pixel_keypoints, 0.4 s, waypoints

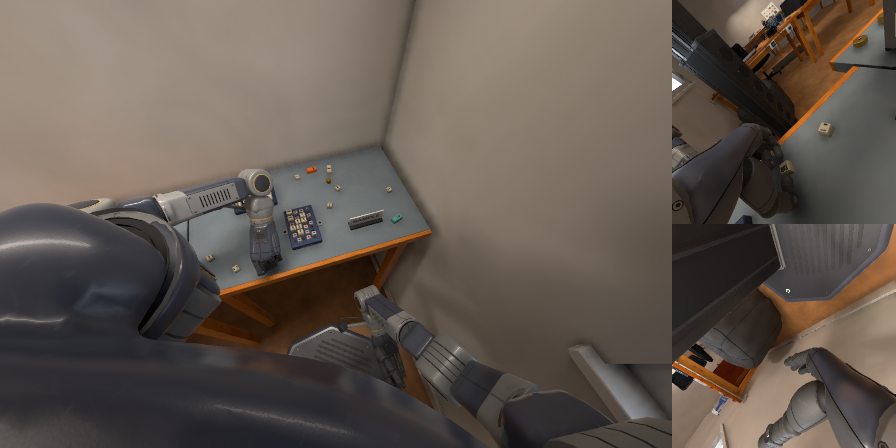R 167 445 645, 34 63 -70, 12 71 70, 96, tips 15 -12 123, 21 106 124, 4 106 125, -13 107 122, -28 104 102. L -201 110 676, 0 57 82, -10 -82 57, 15, tips 17 -26 106, 18 -67 107, 7 -43 74, -10 -40 66, -21 -39 60. Base. Camera 1439, 0 -52 -86

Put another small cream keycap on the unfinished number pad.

R539673500 L418524503431550499431562507t500496501i501507500m500500500r500500500l500500500 B500500500
